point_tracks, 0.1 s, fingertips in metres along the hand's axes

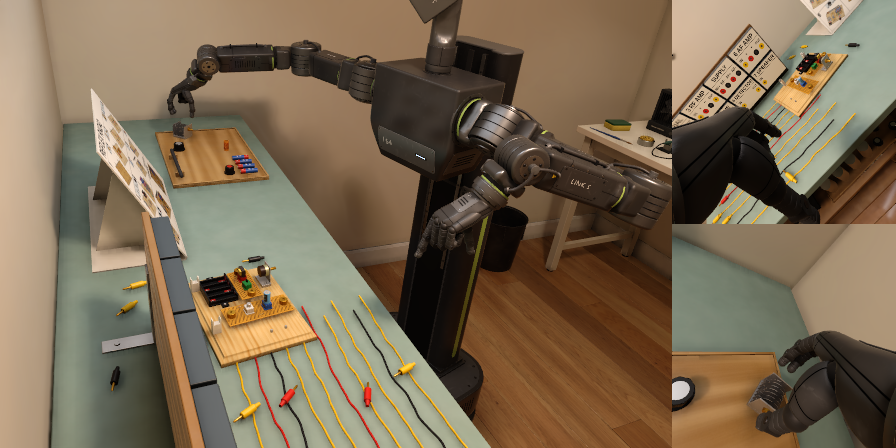R -488 -354 1763, -7 88 47, -93 -23 30, 57, tips 13 5 104, 20 74 106, 5 74 105, -8 34 55, -18 33 50. L 191 48 975, -8 87 48, 97 -5 24, 60, tips 13 11 103, 13 -88 104, 5 -36 62, -9 -33 56, -18 -33 51. Base. Camera 679, 8 -87 -48
0: (178.8, 73.5, 1.706)
1: (191.5, 113.6, 1.752)
2: (171.1, 109.4, 1.774)
3 thumb: (0.013, 0.005, 0.104)
4 index: (0.020, 0.074, 0.106)
5 middle: (0.005, 0.074, 0.105)
6 ring: (-0.008, 0.034, 0.055)
7 little: (-0.018, 0.033, 0.050)
10: (456.1, 188.5, 0.917)
11: (464.4, 248.8, 0.985)
12: (422.3, 251.5, 0.965)
13 thumb: (0.013, 0.011, 0.103)
14 index: (0.013, -0.088, 0.104)
15 middle: (0.005, -0.036, 0.062)
16 ring: (-0.009, -0.033, 0.056)
17 little: (-0.018, -0.033, 0.051)
base: (0.000, 0.000, 0.000)

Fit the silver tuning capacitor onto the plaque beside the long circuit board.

0: (177.7, 75.5, 1.737)
1: (189.2, 115.2, 1.781)
2: (170.6, 110.1, 1.810)
3 thumb: (0.013, 0.004, 0.104)
7 little: (-0.017, 0.032, 0.050)
10: (456.1, 188.5, 0.917)
11: (464.4, 248.8, 0.985)
12: (422.2, 251.5, 0.965)
13 thumb: (0.013, 0.010, 0.103)
14 index: (0.013, -0.089, 0.104)
15 middle: (0.005, -0.036, 0.063)
16 ring: (-0.008, -0.033, 0.056)
17 little: (-0.018, -0.033, 0.050)
